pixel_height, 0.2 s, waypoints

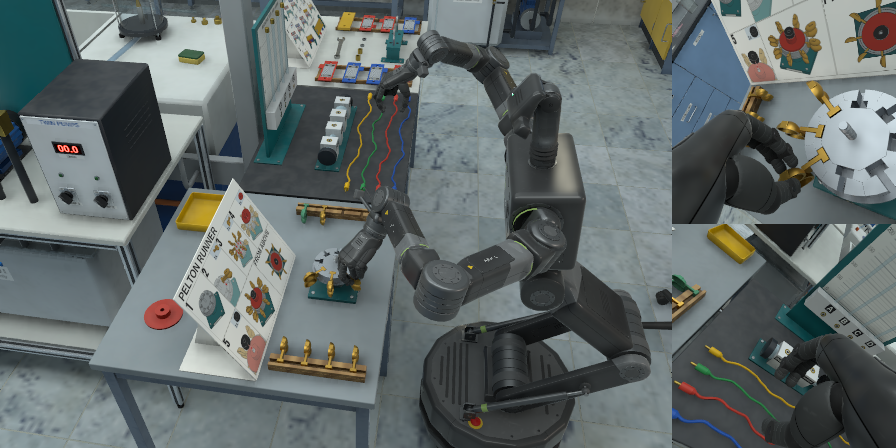R 152 954 1604, 0 100 0, -99 0 17, 42, tips 15 18 124, 24 75 125, 6 75 125, -10 41 66, -21 39 60. L 22 1113 1055, 3 100 -1, 82 -2 58, 10, tips 15 -34 125, 24 -59 126, 6 -60 126, -10 -43 56, -22 -42 51. Base. Camera 1210, -1 66 75, 100 2 0

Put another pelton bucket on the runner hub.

R392107257500500500501t500499500i500500500m500500500r500500500l500500499 L351261130500505500516t500510499i500490500m500490499r500501504l500501503 B500500500
